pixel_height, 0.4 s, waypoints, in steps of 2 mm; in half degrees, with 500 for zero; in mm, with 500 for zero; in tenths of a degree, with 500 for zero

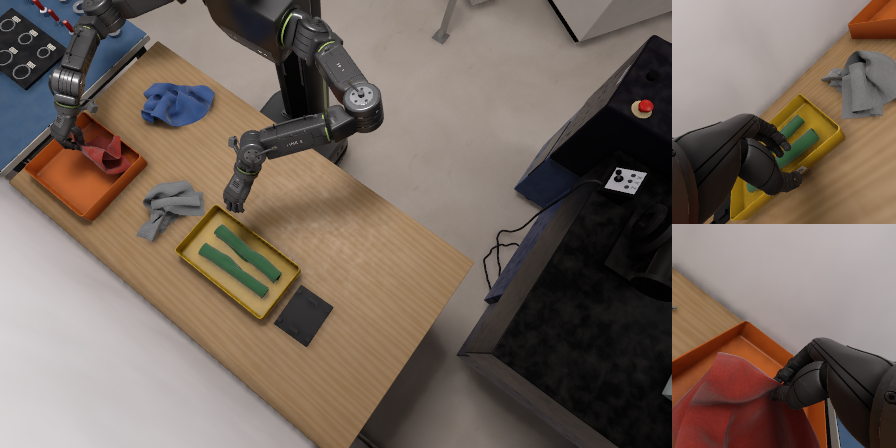R -786 1153 588, 1 98 -18, -59 -14 -79, 0, tips 12 28 105, 18 42 105, 3 41 105, -10 38 102, -23 39 92. L -279 1125 411, 0 100 0, 62 0 79, 29, tips 13 -19 104, 18 -60 105, 3 -60 105, -11 -60 102, -23 -62 92. Base. Camera 2095, 0 96 28, 100 0 0

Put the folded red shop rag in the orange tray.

R066173447494500504499t506540476i497478487m501489493r501496498l500500500 L238197485500500500501t500501500i500500500m500500500r500500500l500500500 B500500500
